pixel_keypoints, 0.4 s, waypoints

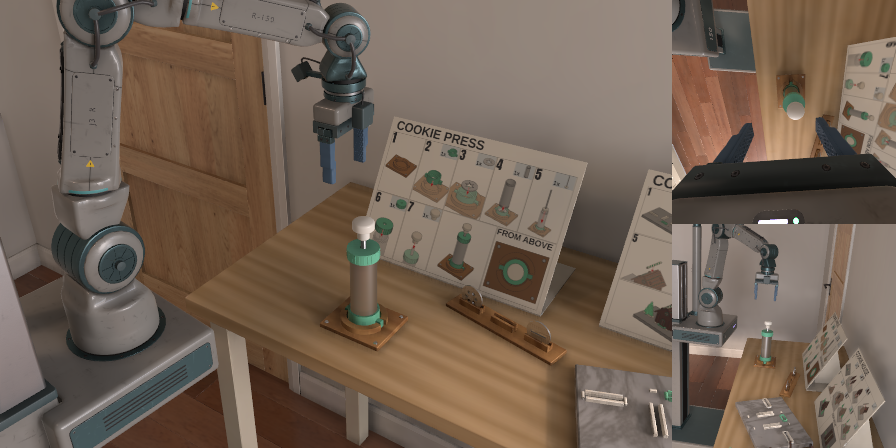R 15 -98 1221, 2 86 51, 55 -43 71, 83. Base. Camera 887, -3 -86 -52

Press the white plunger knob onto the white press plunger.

done
